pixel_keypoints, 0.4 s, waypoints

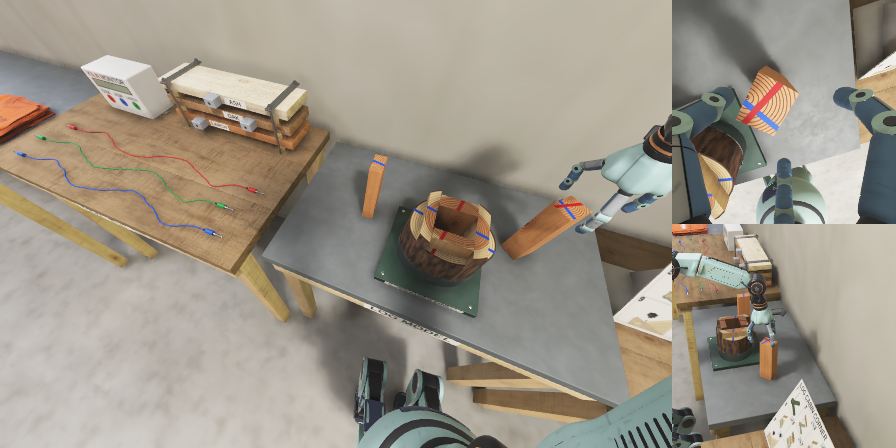R 529 -38 488, 16 50 85, 36 78 -52, 107, tips 0 -62 147, 53 31 147, -53 31 147. Base. Camera 1417, 0 -56 -83

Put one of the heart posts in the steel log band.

R782438591711458571764526574t500500500i500500500m500500500 B500500500
